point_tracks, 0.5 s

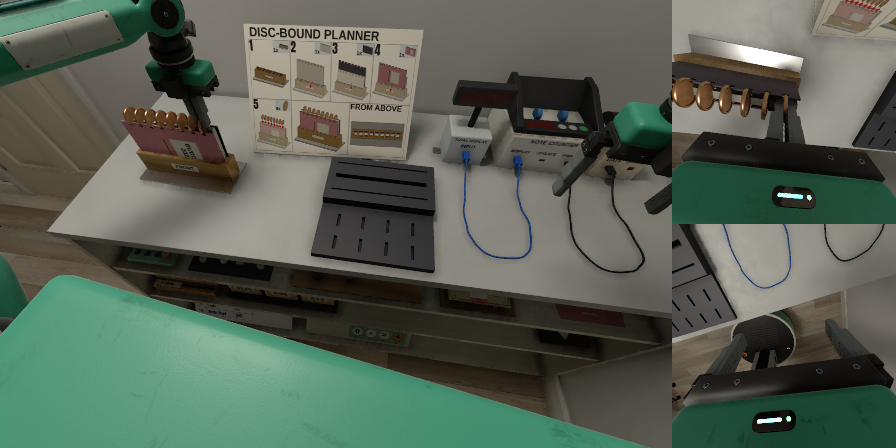R 378 -41 412, 0 58 82, 96 22 -16, 110. L -287 -223 637, 0 57 82, 98 16 -11, 4. Base. Camera 1326, 0 -57 -82
0: (691.9, 119.2, 0.314)
1: (556.5, 184.3, 0.422)
2: (660.1, 203.5, 0.402)
10: (176.8, 62.5, 0.538)
11: (206.3, 120.0, 0.635)
12: (196.1, 118.6, 0.638)
base: (0.000, 0.000, 0.000)

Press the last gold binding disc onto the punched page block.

0: (691.9, 119.4, 0.314)
1: (556.5, 184.4, 0.422)
2: (659.9, 203.7, 0.402)
10: (176.6, 62.1, 0.538)
11: (209.0, 120.1, 0.634)
12: (193.1, 118.0, 0.638)
